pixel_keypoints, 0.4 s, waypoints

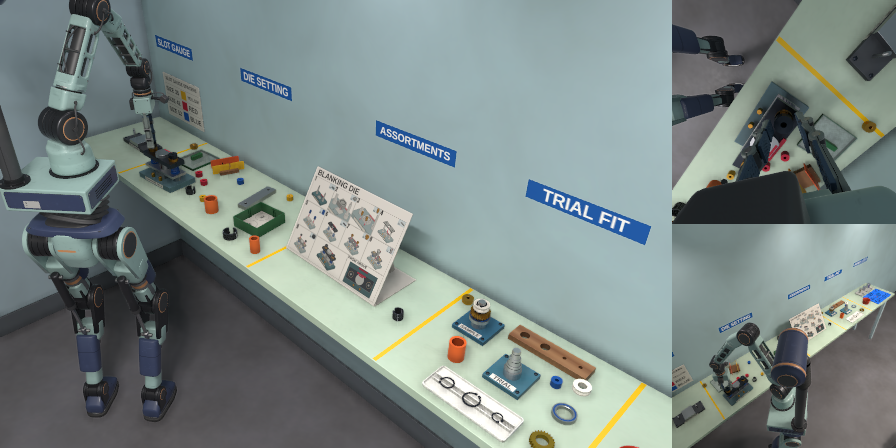R -707 -322 2274, 0 84 54, -13 -53 84, 41. Base. Camera 1089, 0 -85 -53

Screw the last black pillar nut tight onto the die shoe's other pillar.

R310329499322376505310371494 B500500500
